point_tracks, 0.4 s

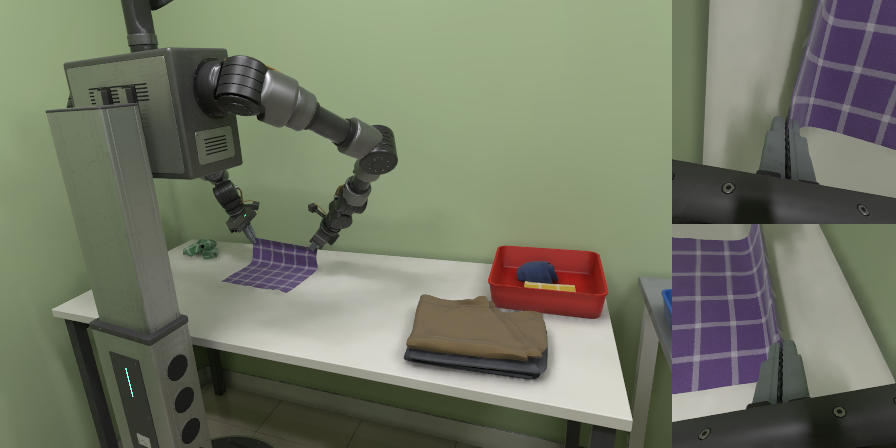R -78 76 1603, -44 52 73, 43 -59 68, 2. L -306 58 1727, 38 80 46, -42 59 -68, 2. Base. Camera 636, -8 -95 -30
0: (327.3, 227.4, 1.515)
1: (310.7, 247.1, 1.595)
2: (313.7, 243.2, 1.610)
10: (237.1, 212.3, 1.672)
11: (251.1, 240.4, 1.720)
12: (254.3, 236.8, 1.735)
base: (0.000, 0.000, 0.000)

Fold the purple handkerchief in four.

0: (319.7, 228.3, 1.469)
1: (302.4, 249.2, 1.546)
2: (305.3, 245.7, 1.561)
10: (227.4, 213.0, 1.628)
11: (240.9, 242.6, 1.672)
12: (244.1, 239.4, 1.687)
